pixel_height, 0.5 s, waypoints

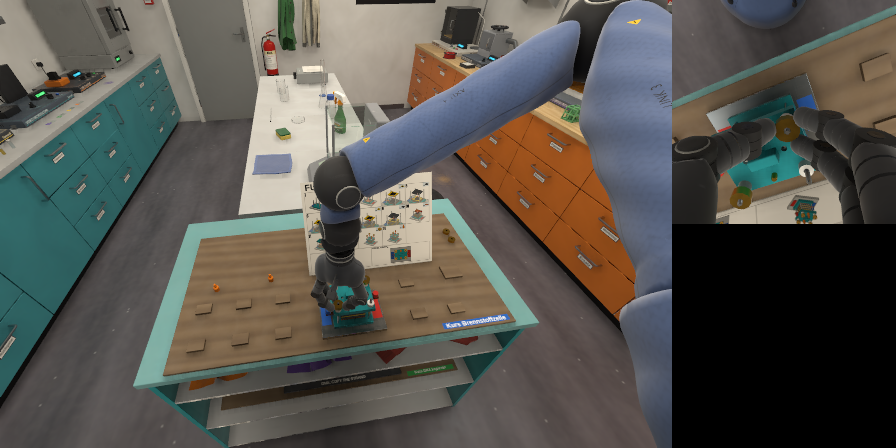R 7 623 393, 0 100 1, -96 0 29, 15, tips 0 -19 177, 15 18 178, -15 18 178. Base. Head -4 42. Camera 760, 0 67 74, 100 0 0

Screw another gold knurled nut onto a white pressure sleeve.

R338302136500575501485t500509498i500494498m500494498 B500500500 E499500
